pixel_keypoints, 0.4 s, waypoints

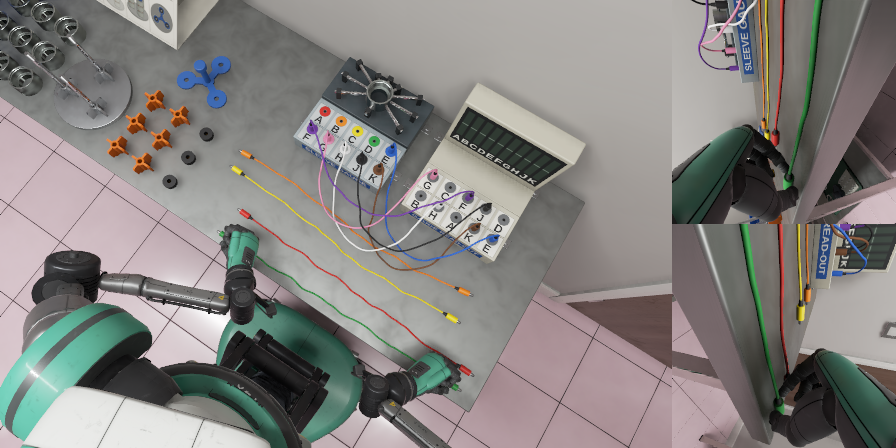R 252 355 992, 66 55 51, 54 -82 18, 9, tips 14 30 124, 15 64 125, 7 43 75, -10 40 66, -22 39 59. L -258 35 1064, -67 -28 69, -53 83 -18, 8, tips 14 -30 124, 15 -64 125, 7 -43 74, -10 -40 66, -22 -39 59. Base. Camera 1877, 0 -22 -98

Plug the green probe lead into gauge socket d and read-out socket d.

R580702502608740502612727501t501505500i501495500m500500500r500500500l500500500 L420544501390525502395515501t501495500i500503500m500500499r500500500l501500500 B500500500
